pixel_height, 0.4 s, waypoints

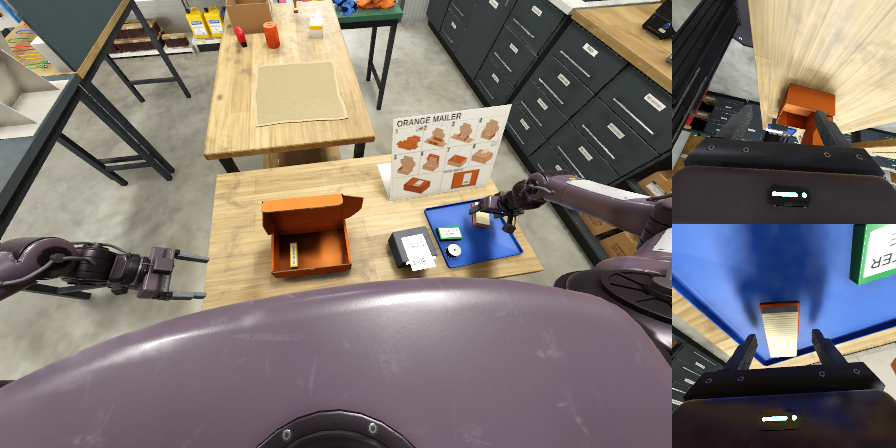R 548 721 409, 5 96 27, -98 0 18, 79. L -354 591 143, 67 74 7, -24 12 96, 90. Base. Head -9 63. Camera 764, 0 89 45, 100 0 0

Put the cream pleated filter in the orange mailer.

R480214021500500500500 L201276173500500500500 B500500500
